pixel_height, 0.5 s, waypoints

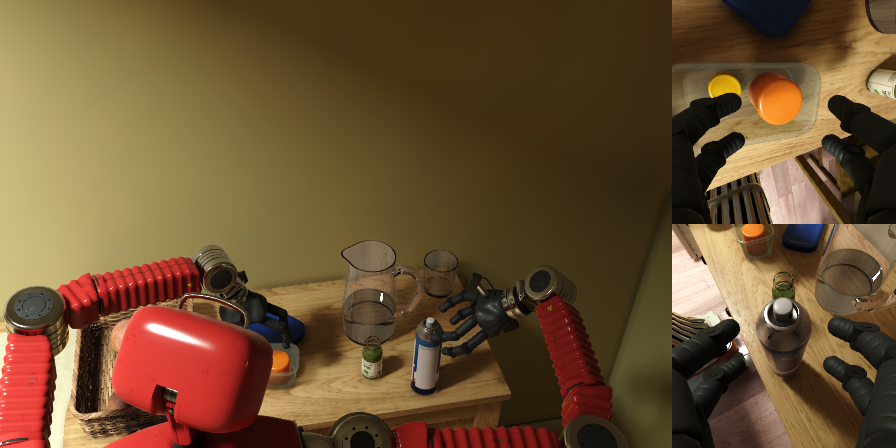R 222 1150 1124, -72 66 22, 29 0 96, 69, tips 19 -42 147, 18 43 146, -18 42 146, -18 -42 147. L -143 1221 1156, 36 93 9, 93 -36 1, 68, tips 19 42 147, 18 -42 147, -18 -42 146, -18 42 146. Camera 1333, 0 62 79, 100 0 0

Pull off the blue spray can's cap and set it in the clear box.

R476322216500500500500t500499500i500501500m500501500r500500500 L265319175537486499501t500500500i500500500m500500500r500500500
